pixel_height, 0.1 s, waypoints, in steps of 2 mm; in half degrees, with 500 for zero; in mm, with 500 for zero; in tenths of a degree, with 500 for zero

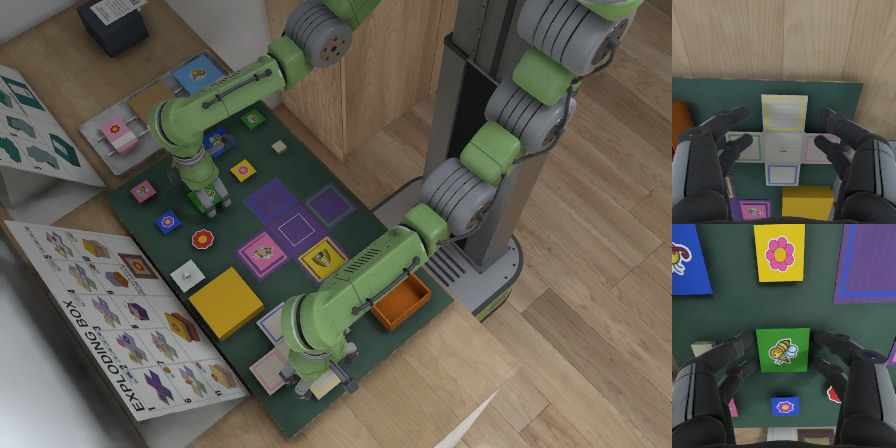R -304 1192 690, 0 100 0, 63 0 -77, 68, tips 19 -42 146, 18 42 147, -18 42 147, -18 -42 147. L -59 1154 313, 0 100 0, -77 0 -64, 76, tips 18 46 147, 18 -46 147, -18 -46 147, -18 46 147. Base. Camera 2085, -3 89 46, 100 3 0

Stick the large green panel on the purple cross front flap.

R205193446499499500493t500504500i500495500m500494500r500506500 L320368466500501500499t500500499i500500500m500500500r500500500 B501500500
